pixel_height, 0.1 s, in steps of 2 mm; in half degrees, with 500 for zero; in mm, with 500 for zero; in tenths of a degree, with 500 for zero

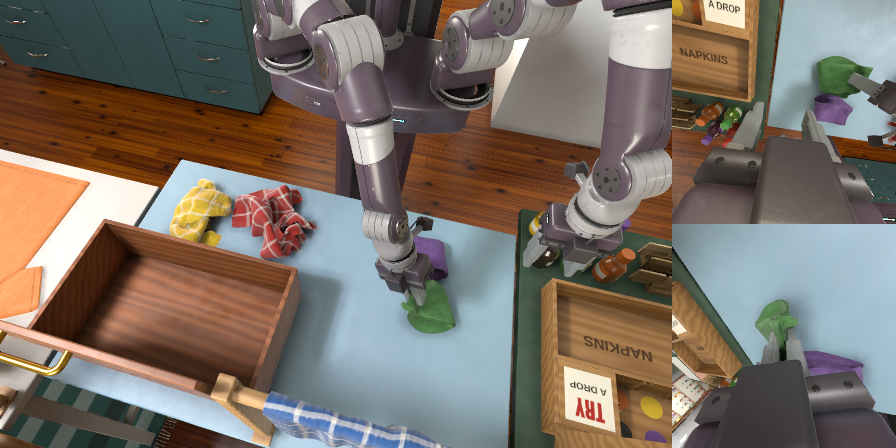R 174 781 335, 37 90 -20, -79 43 44, 12. L 365 603 321, 0 100 -1, -96 0 27, 56. Base. Camera 1657, 1 84 55, 100 -1 0

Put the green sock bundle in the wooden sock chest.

R421293447503498505496 L548261527 B500500500
